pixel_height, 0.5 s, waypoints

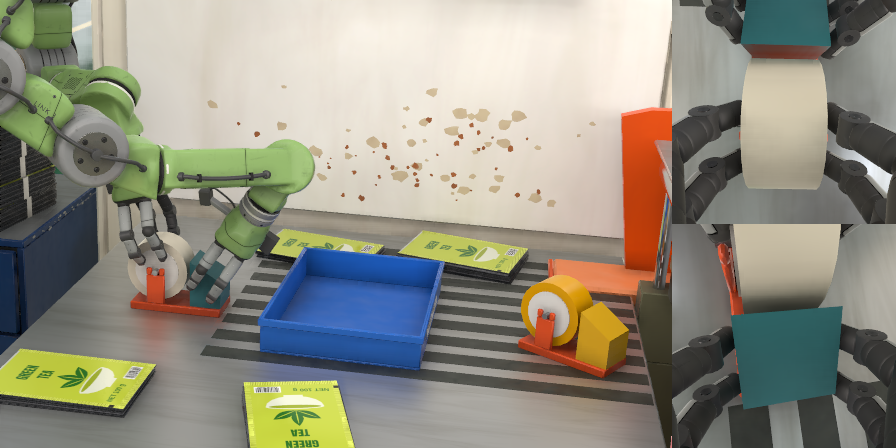R -171 666 1666, -47 83 29, 27 -18 95, 57, tips 18 -36 147, 18 36 148, -18 36 148, -18 -37 148. L -261 626 1682, 28 96 -5, -17 0 -99, 43, tips 18 29 146, 18 -30 146, -18 -30 146, -18 29 146. Camera 721, 1 32 95, 100 -4 0

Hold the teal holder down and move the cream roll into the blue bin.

R211277053500500500482t500531489i500453480m500453480r500546480 L156248095500500500484t500470488i500542480m500542480r500458482
